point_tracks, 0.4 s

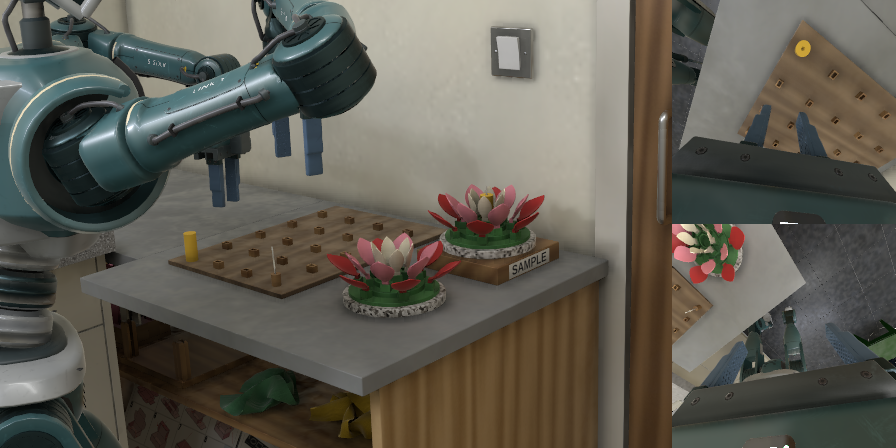R -49 -88 1453, 6 96 28, 36 25 -90, 110. L -186 -46 1894, 4 97 24, 43 -23 87, 36. Base. Camera 1472, -6 -96 -28
0: (290.6, 63.0, 1.418)
1: (280.8, 146.0, 1.511)
2: (314.3, 165.3, 1.394)
10: (220.6, 125.7, 1.865)
11: (233.4, 192.6, 1.918)
12: (216.3, 199.6, 1.869)
base: (0.000, 0.000, 0.000)

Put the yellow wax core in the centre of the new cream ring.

0: (290.5, 62.9, 1.419)
1: (280.8, 146.1, 1.511)
2: (314.3, 165.2, 1.394)
10: (182.5, 143.6, 1.910)
11: (196.1, 206.9, 1.969)
12: (181.6, 215.8, 1.918)
